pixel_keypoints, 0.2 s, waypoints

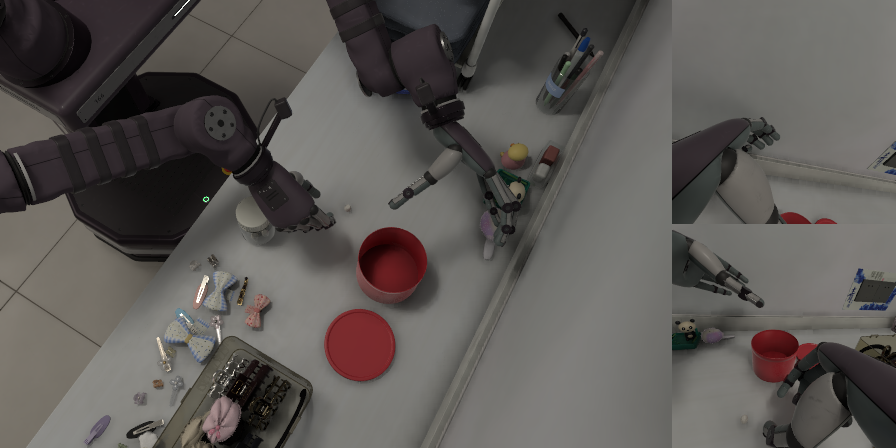R -24 -31 902, 40 12 91, 50 81 -33, 18, tips 15 16 140, 15 63 141, 6 35 80, -9 32 71, -22 32 63. L 163 1 789, -30 94 19, -94 -32 10, 114, tips 15 39 129, 21 -123 132, 4 -124 132, -13 -124 127, -29 -121 112. Camera 913, 2 -38 -93

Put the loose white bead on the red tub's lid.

R450464541481468533489491535t500504499i500492497m500500499r500500498l500500499 L635384500t500500500i500500500m500500500r500500500l500496497
